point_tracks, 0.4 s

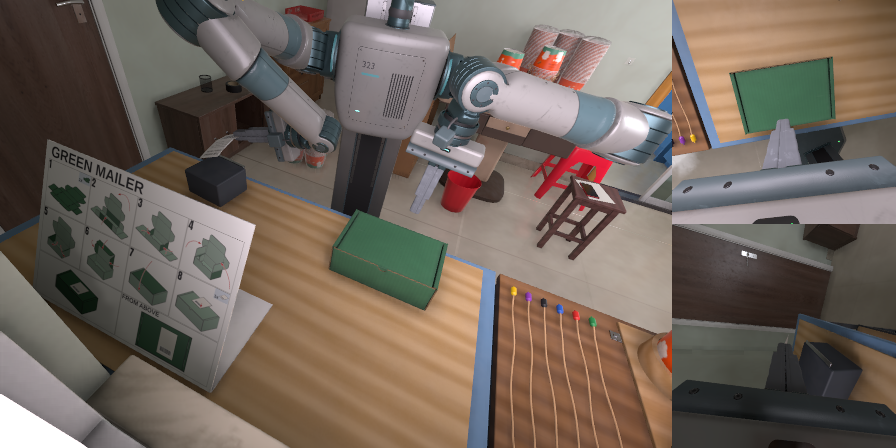R -262 -243 844, -91 -11 40, 15 80 58, 0. L 175 -39 670, -19 71 68, -89 -41 18, 0. Base. Camera 585, 13 -73 -67
0: (275.6, 133.7, 0.796)
1: (237.8, 130.3, 0.838)
2: (240.2, 137.4, 0.850)
10: (439.2, 157.7, 0.589)
11: (411.6, 203.1, 0.672)
12: (420.3, 206.8, 0.668)
base: (0.000, 0.000, 0.000)

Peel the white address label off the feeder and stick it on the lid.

0: (275.2, 131.3, 0.791)
1: (237.3, 128.3, 0.834)
2: (239.9, 135.6, 0.846)
10: (439.1, 158.0, 0.588)
11: (411.4, 203.3, 0.672)
12: (420.1, 207.0, 0.668)
